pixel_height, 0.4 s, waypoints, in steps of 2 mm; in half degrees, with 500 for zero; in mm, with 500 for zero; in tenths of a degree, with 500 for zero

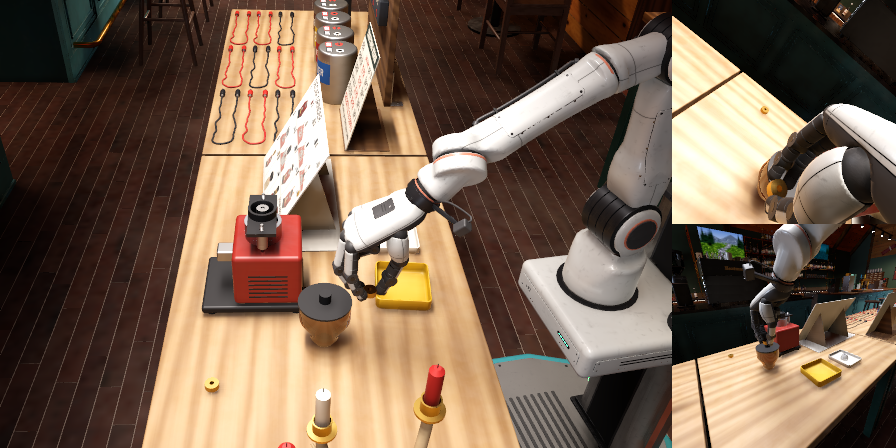R 92 819 908, -1 100 0, -99 -1 -10, 16, tips 21 44 176, 34 80 178, 9 82 178, -15 61 79, -32 60 72. Base. Camera 1780, 2 60 80, 100 -4 0

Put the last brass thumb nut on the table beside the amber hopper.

R387344430499505499485t502518495i498491497m499491496r500500500l501500500 B500500500
